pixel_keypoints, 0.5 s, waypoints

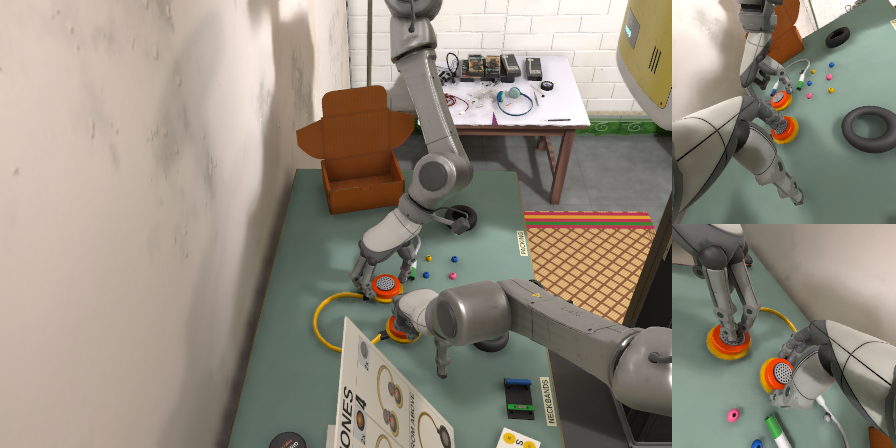R 93 110 1162, 6 74 66, -93 28 -23, 51, tips 13 17 134, 26 84 135, 7 85 135, -12 47 60. L 147 195 1044, 3 72 69, 47 60 -65, 104, tips 9 10 133, 26 -112 135, 7 -113 135, -11 -44 71. Camera 887, -6 -74 -67

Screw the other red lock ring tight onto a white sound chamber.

R548516500560569512536607488t500496500i499504500m500504500r500497509 L591608507610718504569644503t500500500i499500500m500507502r500500500
